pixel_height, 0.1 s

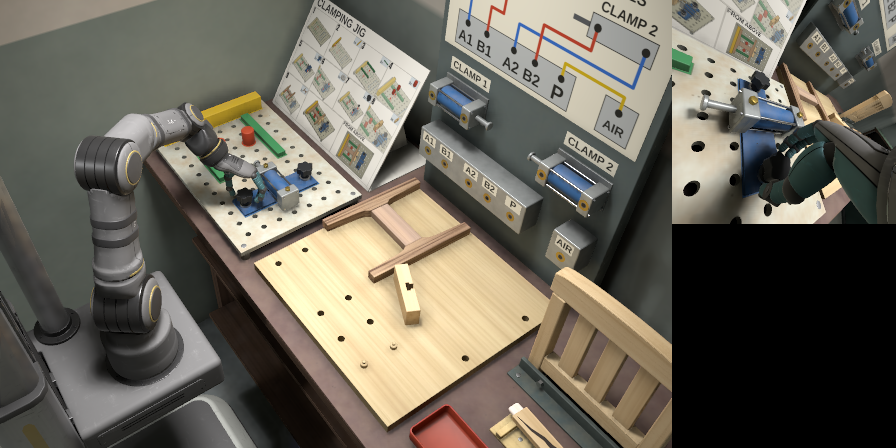R -203 1008 1085, 0 100 -1, 98 0 -20, 46, tips 12 10 104, 18 68 106, 3 69 105. Base. Camera 1078, 0 71 70, 100 0 0

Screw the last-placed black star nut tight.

R244193070500438500499t500500500i500501500m500500500 B500500500
